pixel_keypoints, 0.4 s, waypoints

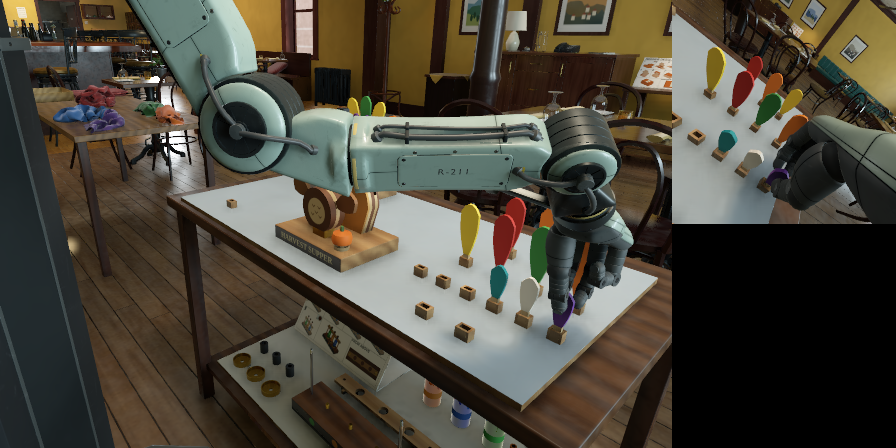R 325 103 645, -1 93 38, 76 -24 61, 13, tips 20 39 148, 31 70 150, 8 72 150, -13 48 79. Base. Camera 420, 1 -93 -38

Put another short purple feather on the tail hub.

R745490500724611506730604495t500505500i499492500m500493500r500500500 B500500500
